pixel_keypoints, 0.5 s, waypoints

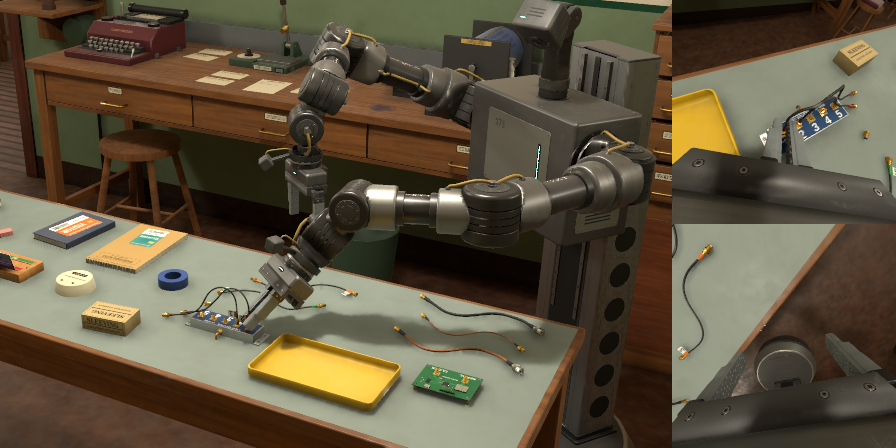R -65 -12 1951, -2 92 40, -45 -36 82, 110. L -154 172 1635, -68 74 -2, -42 -37 83, 7. Camera 849, 2 -92 -40

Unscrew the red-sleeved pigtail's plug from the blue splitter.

R469411500482507500456474500 L458567500411638498416645502
